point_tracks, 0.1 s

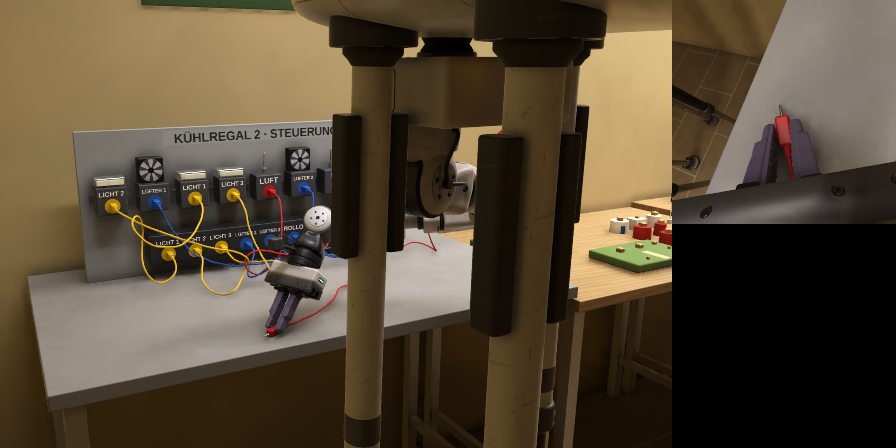R -115 194 1270, -37 86 -34, -82 -14 55, 14. Base. Camera 508, 0 -97 -24
0: (299.6, 268.5, 1.311)
1: (282.2, 325.5, 1.260)
2: (268.6, 321.6, 1.279)
base: (0.000, 0.000, 0.000)

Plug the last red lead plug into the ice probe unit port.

0: (299.5, 262.0, 1.308)
1: (279.2, 318.2, 1.262)
2: (271.2, 315.9, 1.273)
